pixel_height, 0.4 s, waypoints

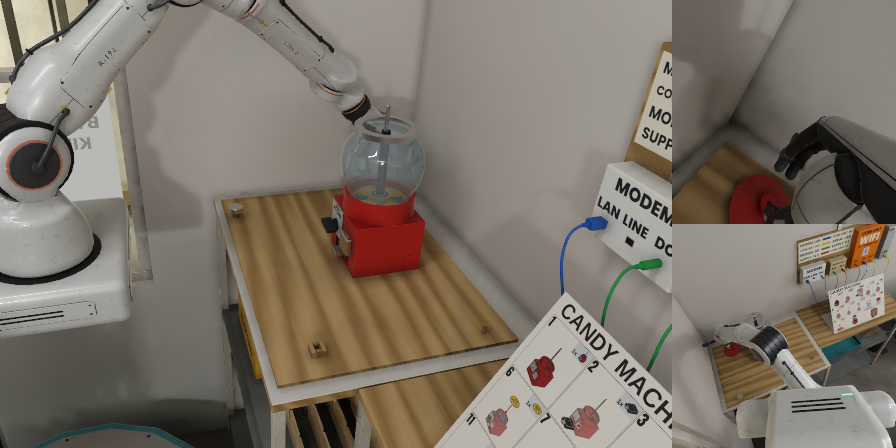R 144 608 1265, 4 100 1, 95 -4 30, 48, tips 22 32 177, 33 101 178, 9 101 178, -15 57 94, -30 55 85. Base. Camera 701, 3 51 86, 100 -5 0

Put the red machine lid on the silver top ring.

R379194048500500500499t500499500i500500500m500500500r500500500l500501499 B500500500
